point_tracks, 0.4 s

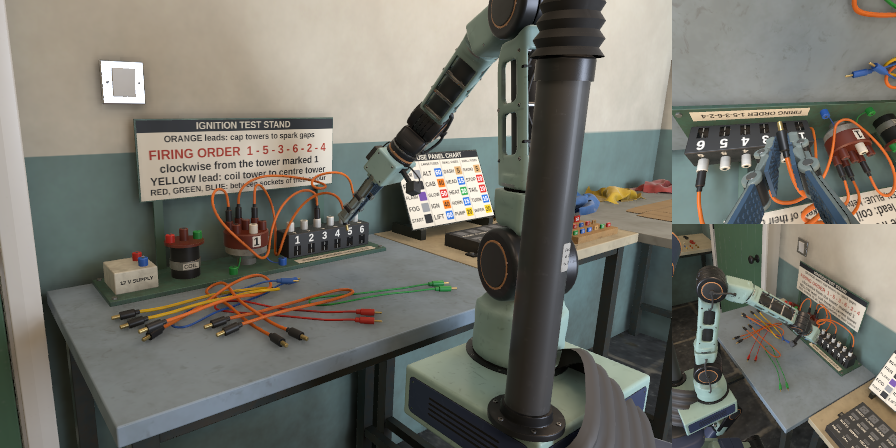R 31 -27 1199, -56 65 52, -55 17 -81, 13. Base. Camera 387, 2 -97 -23
0: (380.1, 175.0, 1.137)
1: (352.5, 210.3, 1.213)
2: (344.7, 212.5, 1.185)
base: (0.000, 0.000, 0.000)

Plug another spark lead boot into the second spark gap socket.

0: (371.4, 179.6, 1.169)
1: (335.5, 201.5, 1.246)
2: (330.9, 202.8, 1.230)
